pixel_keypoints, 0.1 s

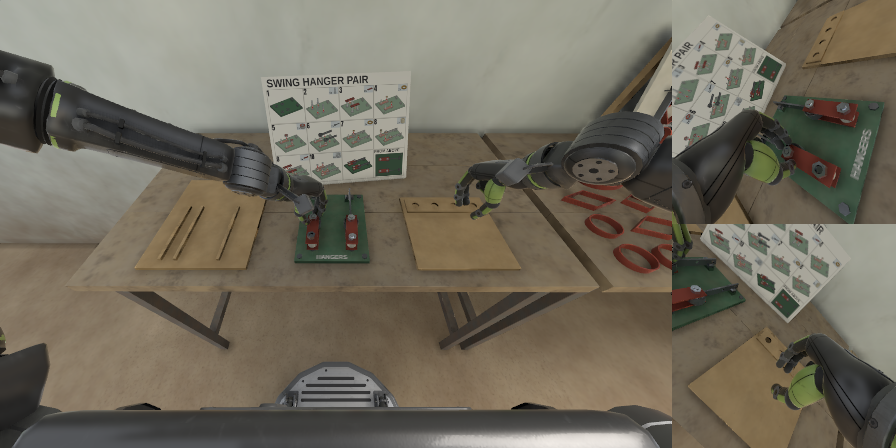R 286 -36 480, 1 65 76, -25 -74 63, 24, tips 15 27 124, 24 66 125, 6 66 125, -10 40 66, -21 39 59. L -59 -21 554, 2 61 79, -62 63 -47, 23, tips 15 -28 124, 23 -66 126, 6 -66 126, -10 -40 66, -21 -39 59. Base. Head 0 50. Camera 464, 0 -64 -77

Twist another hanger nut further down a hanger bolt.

R662401500637482505626465496t500500500i500500500m501500500r500500500l500500499 L469430500471493502479479498t500499500m500501500r500500500l500500500 B500500500
